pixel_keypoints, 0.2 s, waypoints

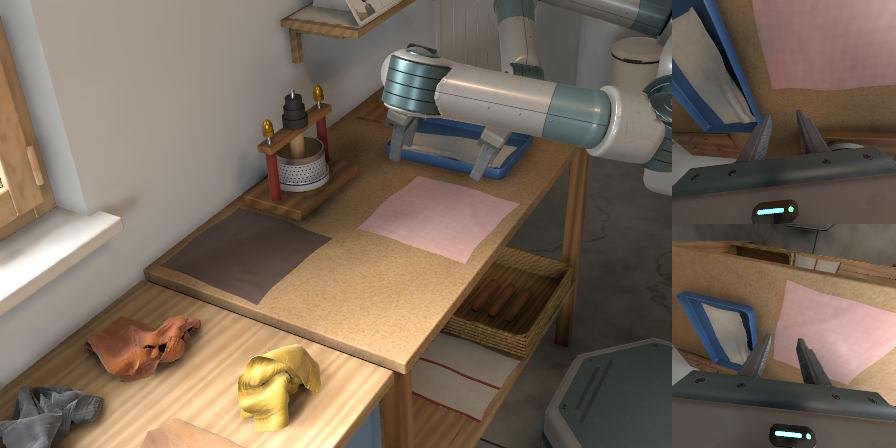R 317 -125 1815, -16 55 82, -53 66 -54, 48. L 149 -173 1918, -8 60 80, -53 65 -54, 46. Base. Camera 990, -7 -84 -54

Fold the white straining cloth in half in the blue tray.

R663381484650425483636451480 L572350486554422481571396486 B500500500
